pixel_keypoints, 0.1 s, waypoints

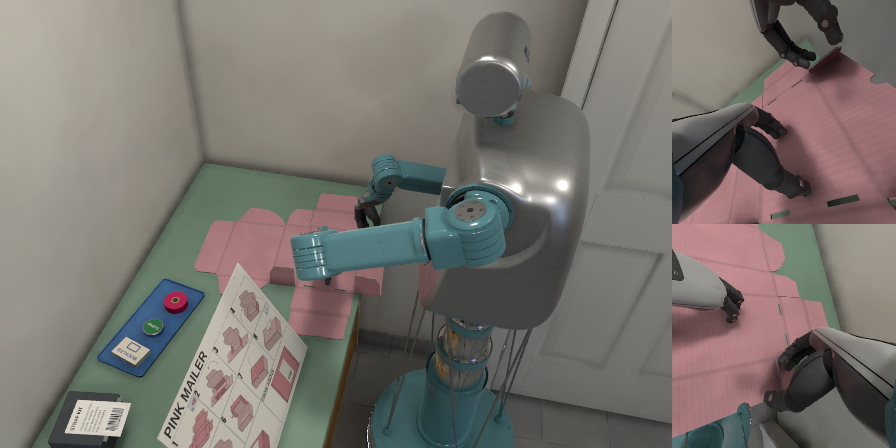R 96 23 1728, 18 90 40, -50 -27 82, 47, tips 15 17 124, 21 80 126, 5 76 126. L -27 115 1705, -1 72 69, 13 69 -72, 79, tips 14 1 124, 21 -91 126, 4 -96 125. Base. Camera 2085, 1 -73 -68

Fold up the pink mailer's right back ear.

R502428527514491528504483523t500500500i500496499m499501499 L489522504491587507488552501t501496501i500499500m500501501 B500501500
